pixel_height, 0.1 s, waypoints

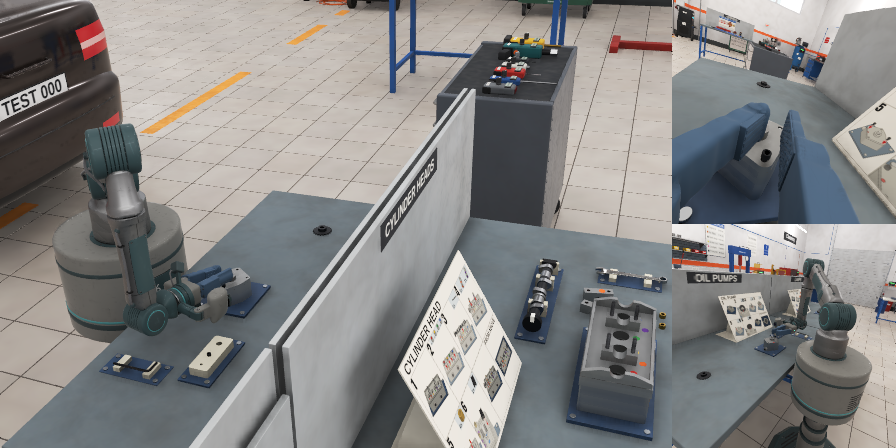R -309 977 1616, 62 7 78, 79 -2 -62, 16. Base. Camera 1076, -2 46 89, 100 4 0

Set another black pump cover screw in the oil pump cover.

R221283109500500498499 B501500500
